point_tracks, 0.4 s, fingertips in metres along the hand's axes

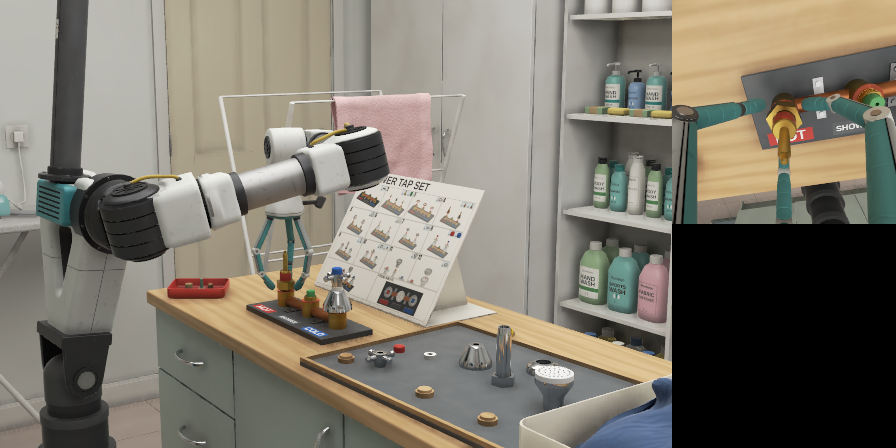R -107 125 2010, 0 98 18, -14 18 -97, 47, tips 0 -30 199, 26 15 199, -26 15 199. Base. Camera 1430, -1 -98 -18
0: (284.0, 226.5, 1.989)
1: (287.7, 278.3, 2.043)
2: (281.8, 285.9, 1.978)
3 thumb: (0.000, -0.030, 0.199)
4 index: (0.026, 0.015, 0.199)
5 middle: (-0.026, 0.015, 0.199)
base: (0.000, 0.000, 0.000)

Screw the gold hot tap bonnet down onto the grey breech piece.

0: (284.0, 226.7, 1.989)
1: (272.0, 280.3, 2.028)
2: (297.9, 284.2, 1.992)
